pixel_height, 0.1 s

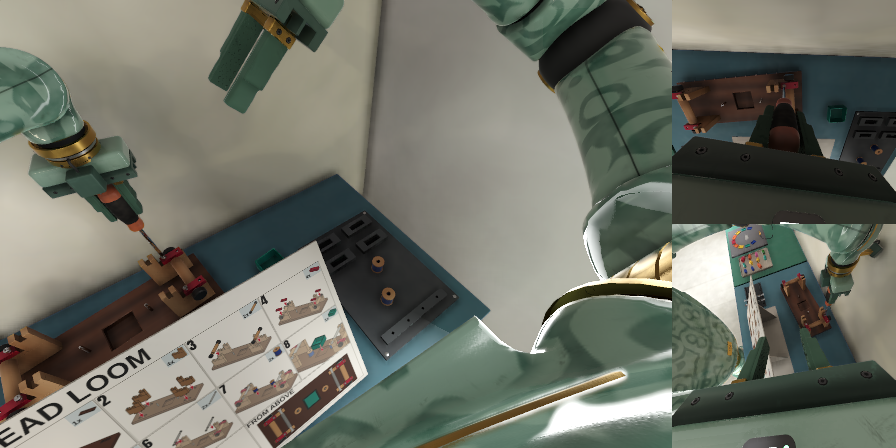R -106 141 296, -61 70 -36, -51 0 86, 44. L -362 373 340, -2 100 3, 90 1 43, 29. Base. Head -31 50. Camera 609, 0 77 64, 100 0 0

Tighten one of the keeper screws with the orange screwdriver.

R230085468 L122208237501446499490 B500500500 E500500
